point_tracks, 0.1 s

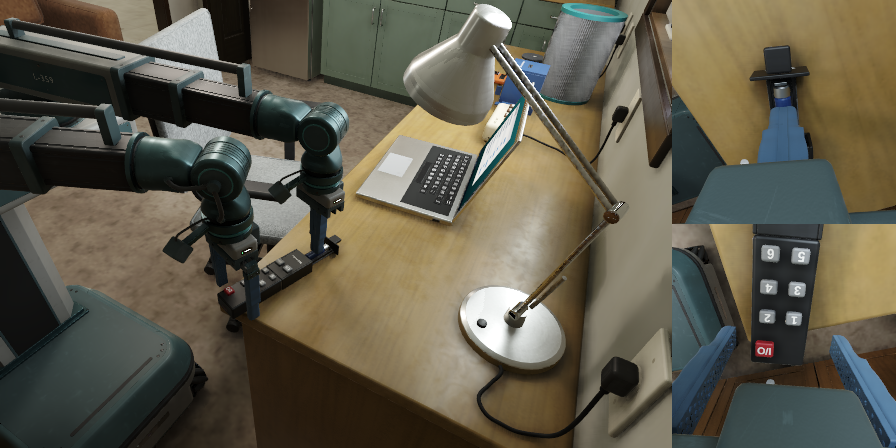R -160 114 681, -7 77 63, 69 50 -53, 80. L -35 40 784, -7 77 63, 69 50 -53, 0. Camera 561, 6 -77 -63
0: (229.5, 238.2, 0.605)
1: (219.2, 276.1, 0.707)
2: (254.0, 312.5, 0.654)
10: (319.1, 191.9, 0.708)
11: (319.7, 247.3, 0.779)
12: (312.5, 241.7, 0.790)

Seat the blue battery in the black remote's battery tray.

0: (229.6, 238.7, 0.605)
1: (219.3, 276.5, 0.707)
2: (254.1, 312.9, 0.655)
10: (319.2, 192.1, 0.708)
11: (319.7, 247.4, 0.779)
12: (312.6, 241.8, 0.790)
